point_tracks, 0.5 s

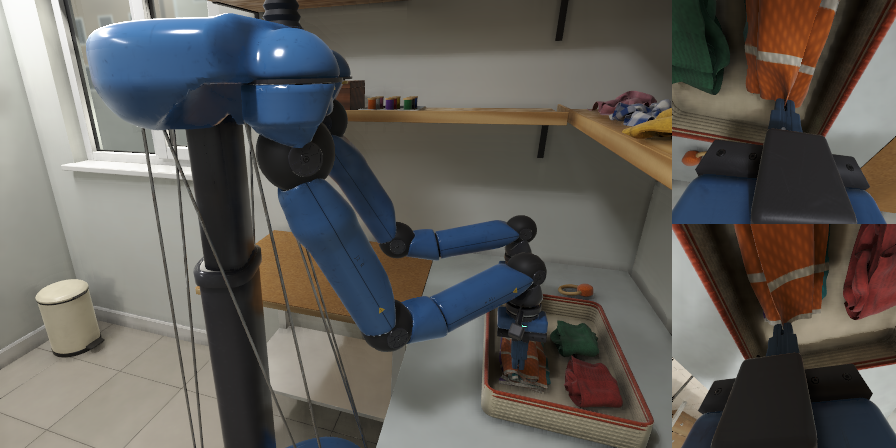R 406 306 901, 7 94 33, 94 4 -34, 2. L 495 225 1119, 7 94 33, -94 -5 34, 3. Base. Camera 1460, -2 -94 -35
0: (521.1, 313.5, 0.862)
1: (511.7, 359.5, 0.905)
2: (522.4, 361.0, 0.897)
10: (516.9, 264.8, 1.080)
11: (509.3, 303.7, 1.123)
12: (518.2, 304.6, 1.116)
base: (0.000, 0.000, 0.000)

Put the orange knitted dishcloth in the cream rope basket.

0: (522.5, 314.8, 0.861)
1: (513.2, 360.6, 0.904)
2: (523.0, 362.1, 0.897)
10: (517.8, 265.6, 1.080)
11: (509.4, 304.3, 1.124)
12: (519.3, 305.4, 1.115)
